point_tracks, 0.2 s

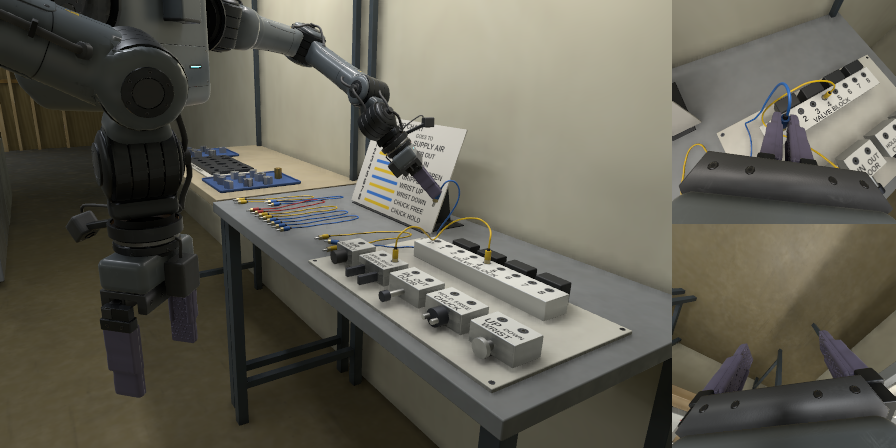R -188 139 544, -1 95 30, 23 -29 93, 94. L 228 -77 1187, 65 75 13, -16 30 -94, 11. Base. Camera 456, 1 -95 -30
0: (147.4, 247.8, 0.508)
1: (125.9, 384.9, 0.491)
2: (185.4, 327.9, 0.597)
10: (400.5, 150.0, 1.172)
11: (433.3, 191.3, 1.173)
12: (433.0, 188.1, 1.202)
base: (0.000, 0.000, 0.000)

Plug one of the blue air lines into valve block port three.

0: (147.3, 247.9, 0.507)
1: (125.9, 385.1, 0.490)
2: (185.3, 328.1, 0.596)
10: (412.0, 157.0, 1.145)
11: (450.8, 194.5, 1.138)
12: (451.2, 192.4, 1.156)
